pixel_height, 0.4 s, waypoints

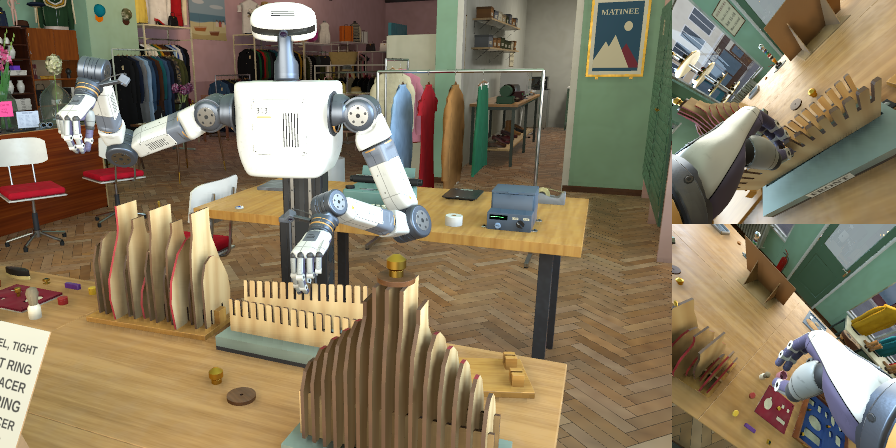R -667 198 1566, 0 100 0, -24 0 -97, 17, tips 15 31 125, 24 63 126, 6 63 125, -10 40 66, -22 39 60. L -82 501 1311, -1 97 -25, 42 23 88, 2, tips 15 -41 124, 21 -58 126, 3 -58 124, -10 -40 66, -21 -39 59. Base. Camera 637, 0 26 97, 100 1 0

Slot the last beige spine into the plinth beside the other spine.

R082146440500500500501t500500500i499501501m500500500r500500500l501499500 L301289134509500496498t500492498i501503499m500503498r500500501l500500500 B500500500
